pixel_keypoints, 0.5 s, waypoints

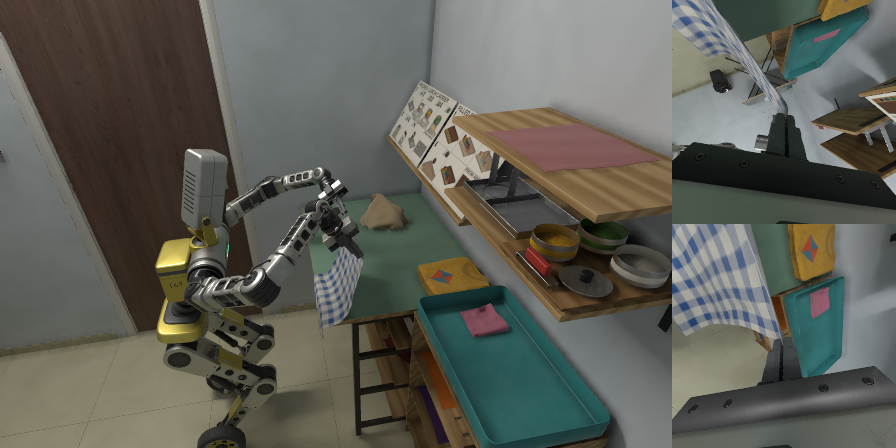R 73 96 1247, 62 67 42, 78 -59 -21, 2. L 29 -50 1493, 42 73 -54, 77 -60 -21, 2. Base. Camera 1826, -5 -85 -53

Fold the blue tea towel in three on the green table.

R512520521532556519534554521 L503460517518490518515492517 B500500500
